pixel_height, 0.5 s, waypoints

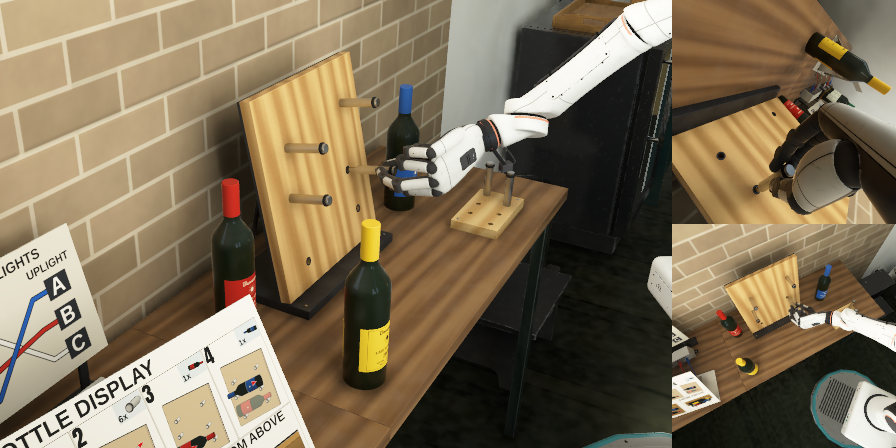R 120 695 1544, -90 19 38, -31 32 -90, 6, tips 21 51 176, 33 76 177, 8 81 178, -14 61 79, -31 59 72. Base. Camera 897, 1 47 88, 100 -2 0

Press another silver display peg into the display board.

R382171201500500500494t499518494i499495498m500489495r500500500l501499500
